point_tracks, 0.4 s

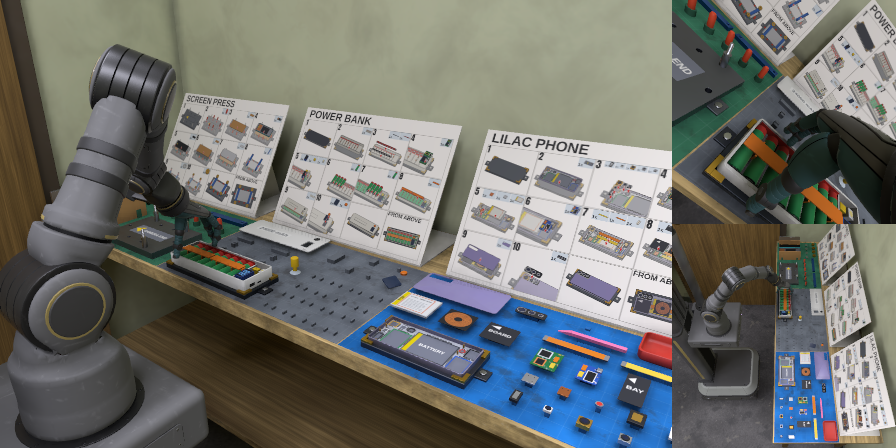R -286 45 1115, -2 92 40, 63 -30 72, 80, tips 13 -10 104, 17 88 104, 3 77 106. Base. Camera 494, -2 -93 -37
0: (190.6, 189.7, 1.067)
1: (175.3, 253.0, 1.079)
2: (214.9, 237.0, 1.151)
3: (0.013, -0.010, 0.104)
4: (0.017, 0.088, 0.104)
5: (0.003, 0.077, 0.106)
base: (0.000, 0.000, 0.000)

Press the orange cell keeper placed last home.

0: (192.4, 188.6, 1.070)
1: (178.2, 252.0, 1.083)
2: (217.5, 235.2, 1.155)
3: (0.013, -0.011, 0.103)
4: (0.018, 0.090, 0.104)
5: (0.003, 0.092, 0.105)
